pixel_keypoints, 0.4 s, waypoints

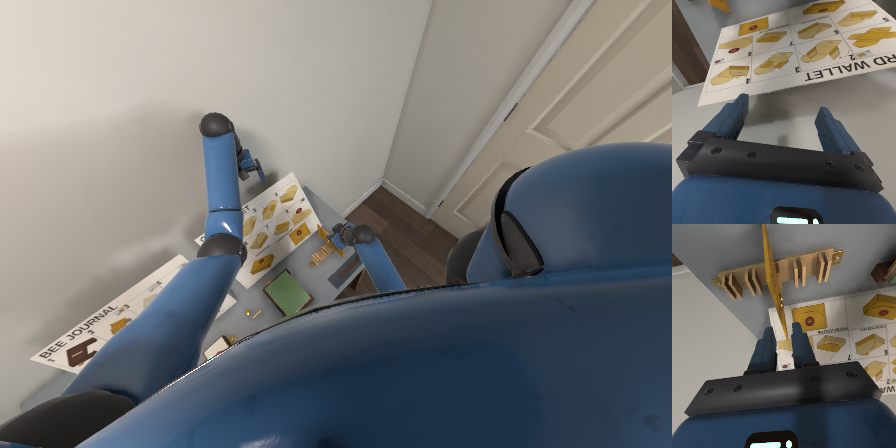R -12 45 880, -42 3 91, -70 63 -35, 24. L -300 -138 765, 0 46 89, -93 33 -17, 94. Base. Camera 951, 0 -46 -89

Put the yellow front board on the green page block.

R509524550500517544493527545 L398401500 B500500500
